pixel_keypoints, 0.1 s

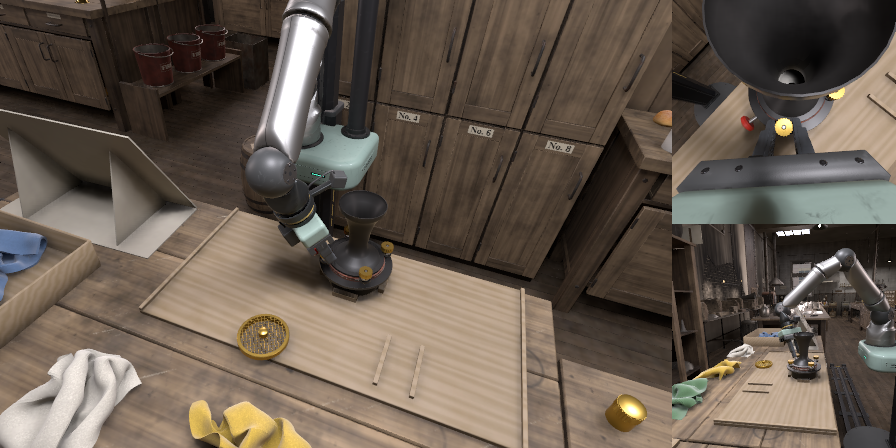R -20 53 767, 35 59 73, 44 58 -68, 23. Camera 610, 6 -78 -62

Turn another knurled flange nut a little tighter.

R461479510486530499492548503
